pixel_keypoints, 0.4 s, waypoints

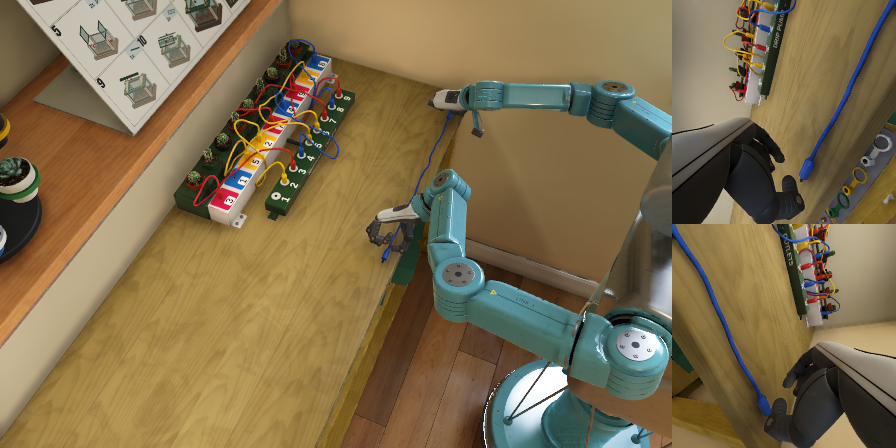R 314 -318 1709, 21 8 97, -92 -32 22, 8, tips 17 30 106, 18 63 107, 6 43 74. L 115 62 1435, -21 90 39, 92 32 -22, 11, tips 17 -28 106, 18 -66 107, 6 -43 74. Base. Camera 2035, 0 -58 -81

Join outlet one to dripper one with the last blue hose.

R609311499616332499603327500t500499501i500503501m500500500 L560469500553540501542536500t500500500i500500500m500500499 B500500500
